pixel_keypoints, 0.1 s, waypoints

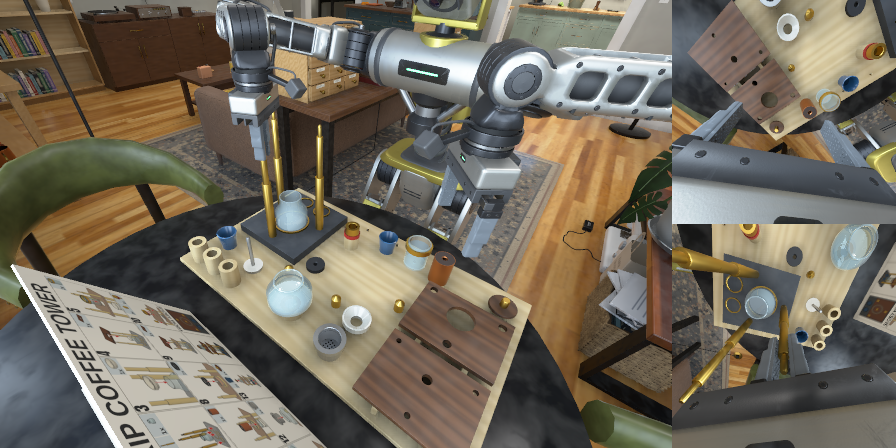R -147 -145 616, -4 77 64, -19 62 -76, 13. L 186 -4 472, -4 77 64, -2 -64 77, 110. Base. Camera 1296, 4 -77 -64

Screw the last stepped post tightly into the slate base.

R418296501431389488421392514 L647385500607458500634538499 B500500500
